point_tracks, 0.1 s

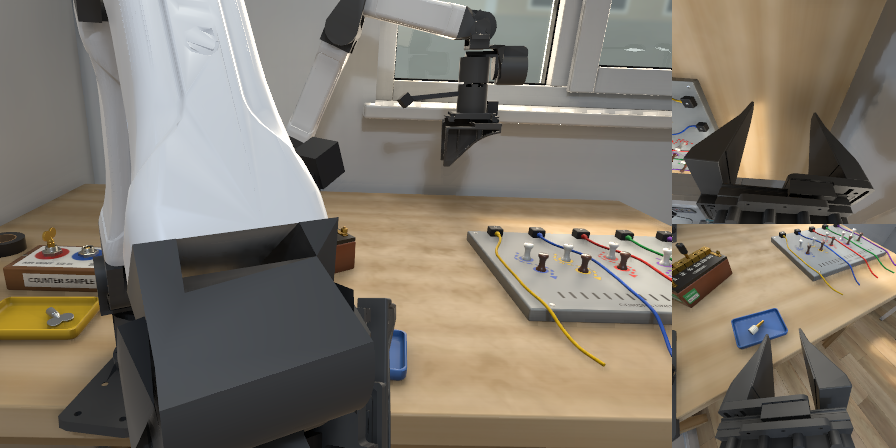R 23 69 380, 46 20 87, 89 -7 -45, 38. L 223 -135 977, 0 96 28, 14 -28 95, 75. Camera 1071, 4 -95 -32
0: (279.4, 302.4, 0.276)
1: (331.7, 309.9, 0.393)
2: (398.7, 310.9, 0.367)
10: (448.2, 95.7, 0.943)
11: (442.7, 153.3, 1.022)
12: (446.3, 160.3, 0.932)

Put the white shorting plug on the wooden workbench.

0: (304.1, 289.6, 0.281)
1: (326.3, 319.0, 0.397)
2: (394.2, 305.6, 0.382)
